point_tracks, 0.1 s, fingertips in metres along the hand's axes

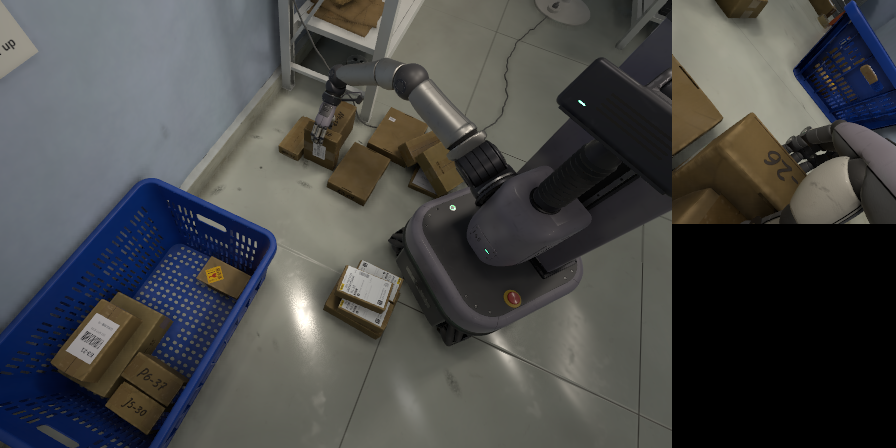R -39 -313 1219, -10 45 89, -45 78 -44, 66, tips 13 0 104, 17 78 105, 4 78 105, -10 79 102. Base. Camera 1104, 10 -45 -89
0: (326.5, 108.9, 1.112)
1: (329.4, 126.1, 1.238)
2: (318.1, 142.3, 1.200)
3 thumb: (0.013, 0.000, 0.104)
4 index: (0.017, 0.078, 0.105)
5 middle: (0.004, 0.078, 0.105)
6 ring: (-0.010, 0.079, 0.102)
base: (0.000, 0.000, 0.000)

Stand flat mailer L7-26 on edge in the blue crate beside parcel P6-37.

0: (326.5, 108.9, 1.112)
1: (328.8, 126.9, 1.236)
2: (318.6, 141.5, 1.202)
3 thumb: (0.013, 0.005, 0.104)
4 index: (0.017, 0.074, 0.105)
5 middle: (0.004, 0.074, 0.105)
6 ring: (-0.010, 0.075, 0.102)
